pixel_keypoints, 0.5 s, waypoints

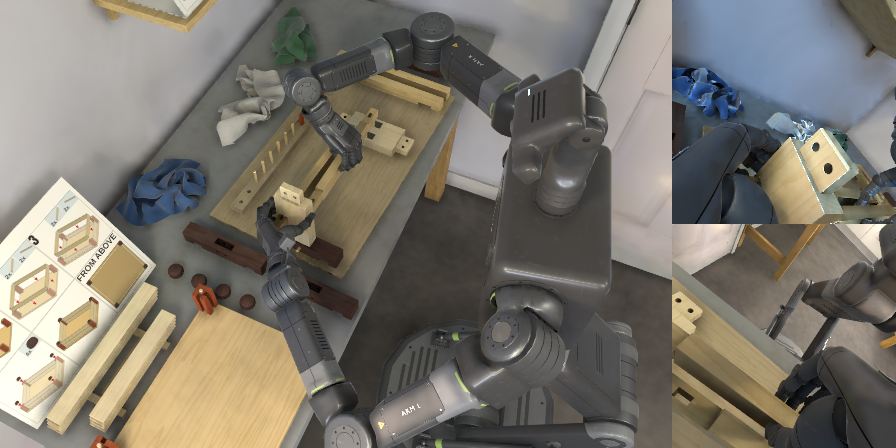R 15 -160 1417, -7 52 85, 91 38 -16, 15, tips 16 32 124, 21 62 125, 4 62 126, -12 60 121, -27 60 110. L -95 -31 1304, 48 -56 68, 87 39 -29, 74, tips 16 -2 124, 21 -91 126, 5 -92 125, -12 -92 122, -28 -88 109. Base. Camera 1223, -3 -55 -83

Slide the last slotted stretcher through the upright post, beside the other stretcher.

R511352499503398498510403500t498517495i500490496m500496499r500496499l500500500 L427526503472490505441469501t497467497i499517500m499509499r500505500l500500500 B500500500
